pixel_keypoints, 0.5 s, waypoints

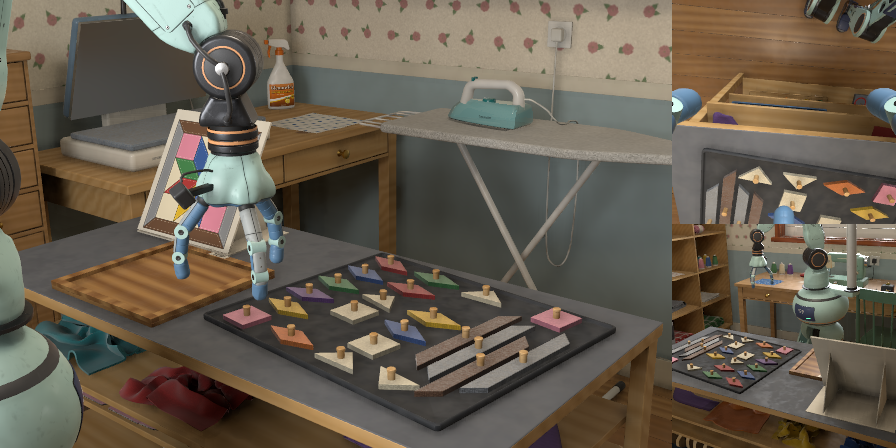R -119 55 1103, 2 95 30, -42 -27 87, 126, tips 0 -71 147, 61 35 147, -61 35 147. Base. Camera 1413, -2 -95 -30

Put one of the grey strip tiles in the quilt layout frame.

R490498494483664504501612484t500512500i481490499m519490499
